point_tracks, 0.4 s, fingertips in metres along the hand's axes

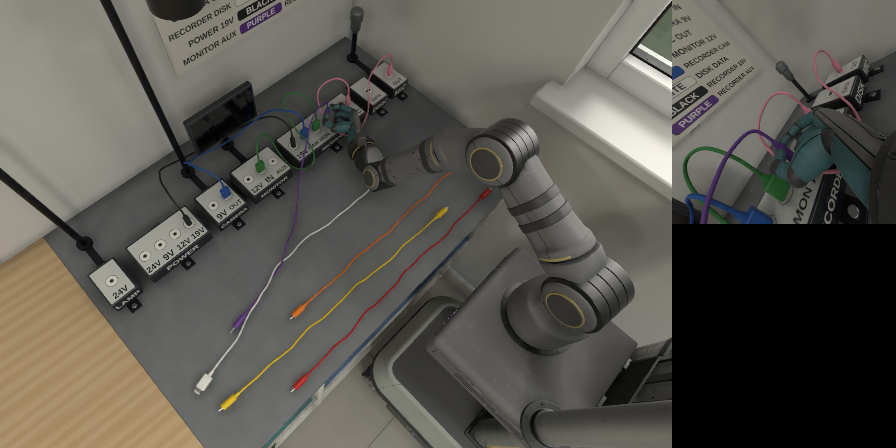R -27 -267 1010, -91 -39 16, 41 -76 51, 0, tips 14 29 90, 16 47 92, 5 38 53. Base. Camera 1655, 5 -44 -90
0: (370.1, 128.5, 0.991)
1: (321.7, 113.3, 1.005)
2: (325.3, 108.0, 1.015)
3 thumb: (0.014, 0.029, 0.090)
4 index: (0.016, 0.047, 0.092)
5 middle: (0.005, 0.038, 0.053)
base: (0.000, 0.000, 0.000)

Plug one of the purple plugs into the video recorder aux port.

0: (370.0, 129.7, 0.994)
1: (321.7, 116.3, 1.012)
2: (325.2, 111.0, 1.022)
3 thumb: (0.018, 0.052, 0.075)
4 index: (0.020, 0.025, 0.074)
